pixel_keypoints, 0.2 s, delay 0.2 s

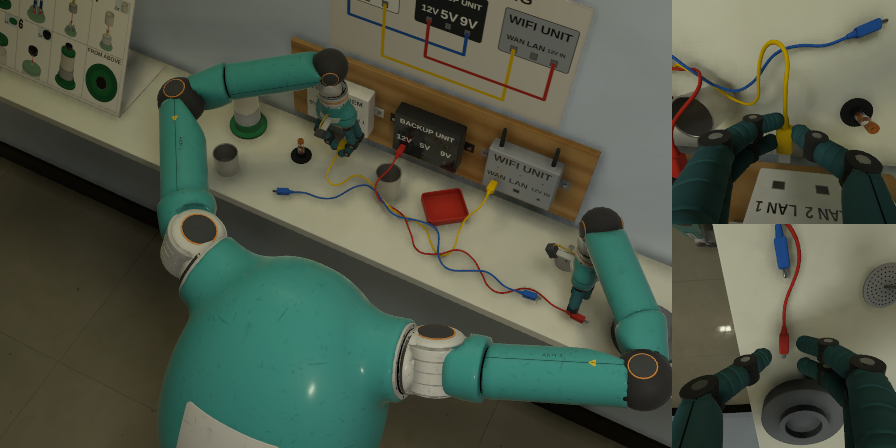R 470 147 1741, 4 60 80, 47 -72 52, 23, tips 0 -20 145, 12 19 146, -12 20 146. L 10 -166 1916, 9 58 81, -88 -34 34, 7, tips 0 15 144, 12 -8 146, -12 -12 146. Base. Camera 1567, 0 -58 -81

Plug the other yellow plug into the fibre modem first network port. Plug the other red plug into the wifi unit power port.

R750559500735625499744596501t500500500i500500500m500499500 L500324501501379501509383502t500479490i500517492m500518492 B500500500
